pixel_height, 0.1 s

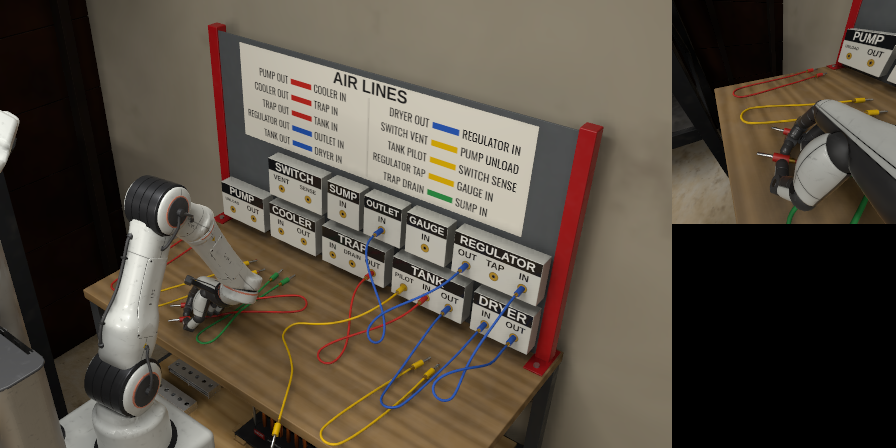R -396 1252 1515, -54 84 -7, -13 0 99, 0, tips 25 50 154, 27 79 156, 9 63 90, -14 59 80, -31 60 73. Base. Camera 1251, 0 53 85, 100 0 0

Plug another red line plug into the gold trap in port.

R185319002501500500500t501514493i502488493m500501499r500501500l500500500 B500500500
